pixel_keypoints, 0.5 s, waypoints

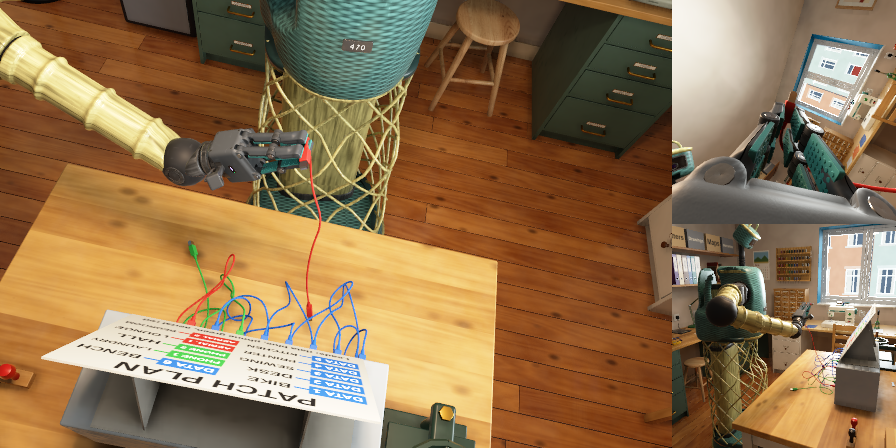R -63 -120 848, 91 -4 -42, 37 54 75, 11. Base. Camera 1146, 12 -49 -86

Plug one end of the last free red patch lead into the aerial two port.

R332432566387451596391460587 B500500500
